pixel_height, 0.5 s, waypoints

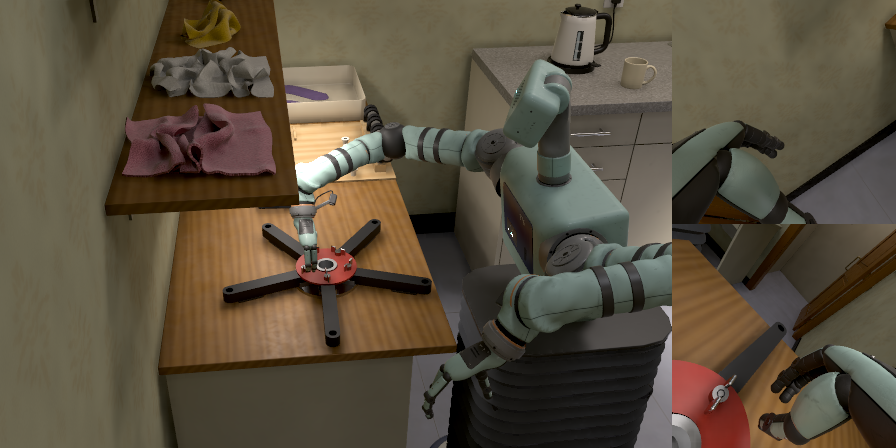R -64 1026 1436, 0 100 -1, 8 -1 -100, 21, tips 13 23 105, 20 57 105, 5 56 105. L 184 811 780, 0 100 0, 96 0 28, 81, tips 13 10 103, 18 -89 104, 3 -90 105. Base. Camera 1123, 0 54 84, 100 0 0

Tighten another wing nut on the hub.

R304256084500442500501t500501500i500500500m500501500 L457400311t500500500i500500500m500500500 B500500500
